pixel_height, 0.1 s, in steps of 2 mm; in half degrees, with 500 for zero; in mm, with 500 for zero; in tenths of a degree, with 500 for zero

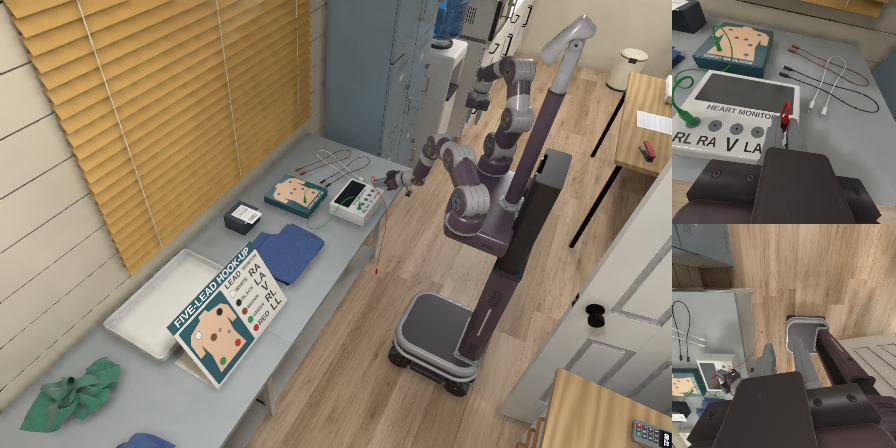R 650 1075 1764, -1 100 4, 95 2 -30, 28. L 242 1351 1642, -76 51 40, 48 2 88, 11. Base. Camera 2253, 3 70 71, 100 -4 0

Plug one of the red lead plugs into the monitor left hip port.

R471120589 L375182451500500500490 B500500500
